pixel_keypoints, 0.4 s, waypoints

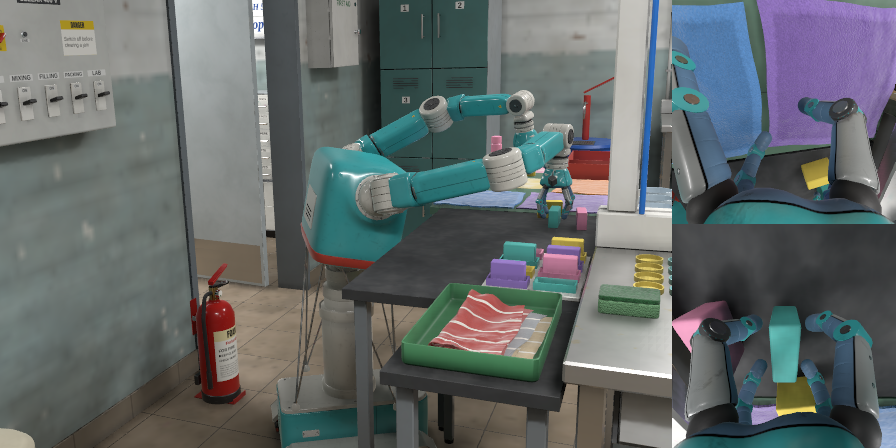R 611 -32 2028, 3 97 24, -38 -21 90, 61, tips 0 -37 123, 37 0 123, 0 37 123, -37 0 123. L 618 -176 2309, 23 93 30, 91 -31 27, 43, tips 0 28 123, 97 0 108, 0 -29 123, -96 0 108. Base. Camera 509, -3 -97 -24

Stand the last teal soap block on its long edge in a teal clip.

R718418500725486502708478498t500504500i495500500m500495500r505500500 L686362500701411501683421499t500500500i500500500m500500500r500500500 B500500500
